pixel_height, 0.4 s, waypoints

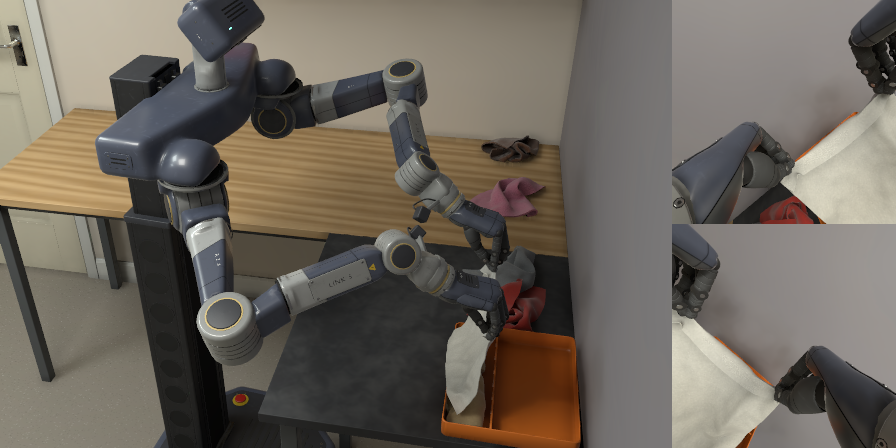R 259 888 1052, 28 96 -1, 96 -28 -6, 0, tips 14 41 125, 18 49 125, 4 52 127, -13 47 122, -27 49 109. L 299 888 1238, 26 96 -11, -90 28 33, 0, tips 14 -46 124, 21 -50 126, 5 -48 126, -12 -47 122, -28 -49 109. Base. Camera 1129, -1 54 84, 100 1 0

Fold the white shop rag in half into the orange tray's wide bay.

R496332228500500496500t502523490i501488495m500492496r500500500l500500500 L499270228499500496500t503482492i498513495m500507496r500499500l500500500 B500500500
